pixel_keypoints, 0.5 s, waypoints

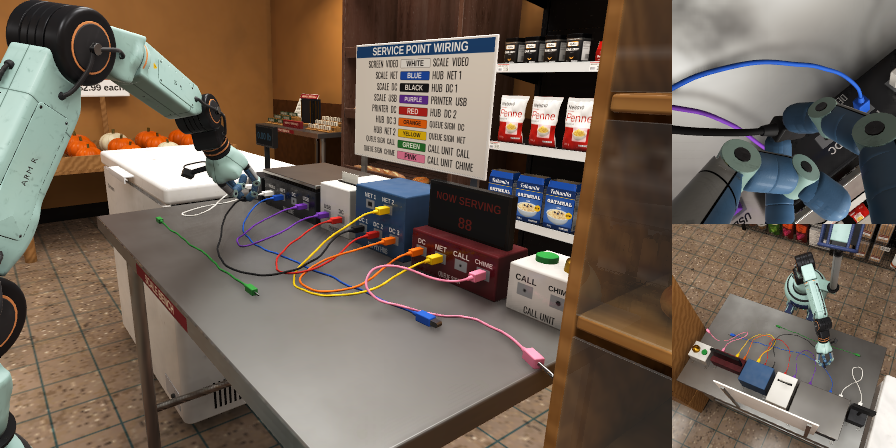R -220 -64 1203, 24 63 74, 35 -76 54, 19, tips 0 28 101, 11 2 142, -12 2 143. Base. Camera 1153, 1 -96 -28

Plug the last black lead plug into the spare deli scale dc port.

R416412566439470550446460538t500500501i481498489m519496490 B500500500
